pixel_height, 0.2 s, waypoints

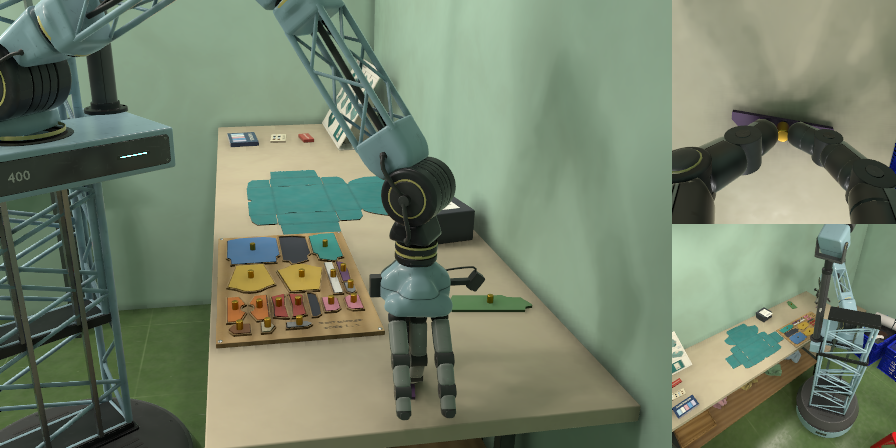R 112 562 867, 0 100 -1, 7 -1 -100, 7, tips 0 -17 175, 30 118 163, 0 13 178, -30 118 163. Base. Camera 582, 0 36 93, 100 0 0

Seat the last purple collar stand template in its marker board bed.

R410362026500500500493t500508497i500492506m500485494r500492506 B500500500
